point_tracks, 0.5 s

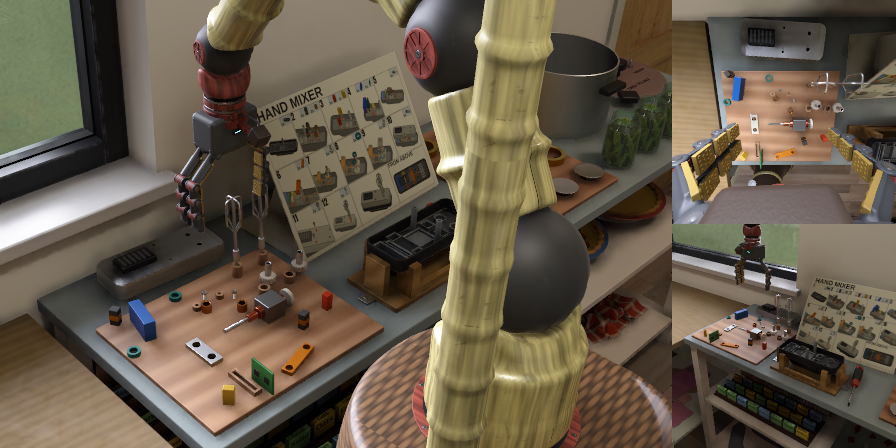R -175 -24 1511, -4 83 55, 68 -38 63, 129. Base. Camera 1038, 5 -84 -55
0: (224.7, 142.4, 1.445)
1: (190.2, 225.9, 1.464)
2: (260.0, 191.7, 1.558)
base: (0.000, 0.000, 0.000)

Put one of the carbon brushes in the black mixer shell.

0: (281.8, 187.8, 1.465)
1: (264.8, 263.2, 1.500)
2: (295.6, 239.4, 1.560)
